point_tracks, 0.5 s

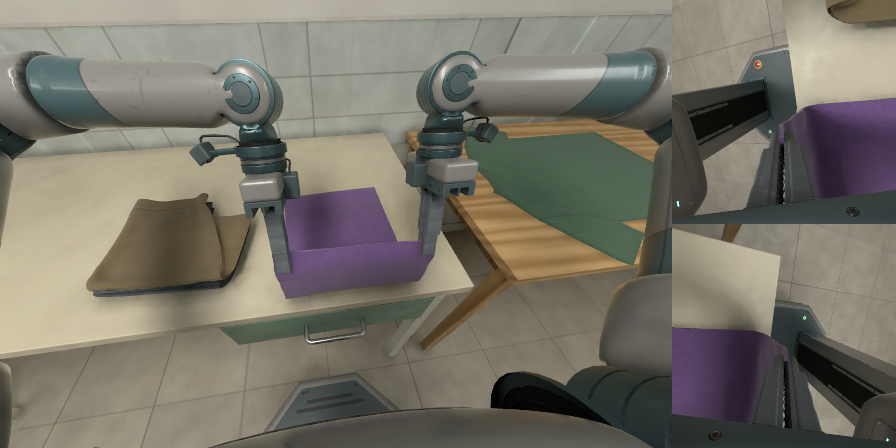R 170 43 422, 5 91 42, 12 41 -90, 3. L -92 71 396, 6 90 42, -13 -41 90, 3. Base. Head -8 48. Camera 1303, 0 -67 -75
0: (433.6, 183.1, 0.372)
1: (422.4, 242.6, 0.432)
2: (428.3, 248.7, 0.412)
10: (270.4, 198.7, 0.345)
11: (283.4, 259.5, 0.407)
12: (282.2, 267.1, 0.386)
base: (0.000, 0.000, 0.000)
head: (-0.140, 0.838)

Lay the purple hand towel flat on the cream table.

0: (413.9, 174.2, 0.437)
1: (409.8, 230.5, 0.482)
2: (414.0, 233.6, 0.463)
10: (276.2, 188.2, 0.408)
11: (285.6, 246.7, 0.454)
12: (284.6, 250.8, 0.434)
